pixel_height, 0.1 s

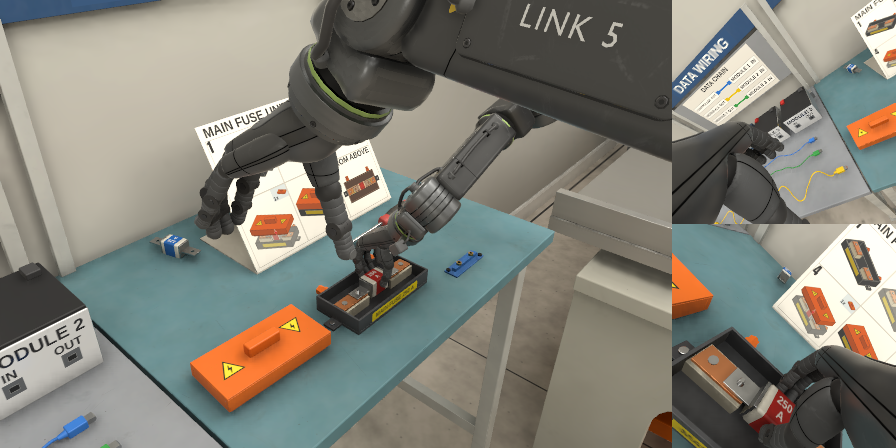R 63 602 819, -1 100 -1, -77 0 64, 30, tips 13 16 105, 18 59 106, 3 58 105, -10 57 103, -23 54 92. L -39 223 361, 0 100 0, 89 0 -46, 81, tips 13 10 103, 18 -89 104, 3 -90 105, -11 -90 102, -24 -88 86. Base. Camera 648, 0 51 86, 100 1 0

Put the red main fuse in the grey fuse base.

R372271056500500500503t500498500i500501500m500503500r500503499l500503500 L285230425500500500500
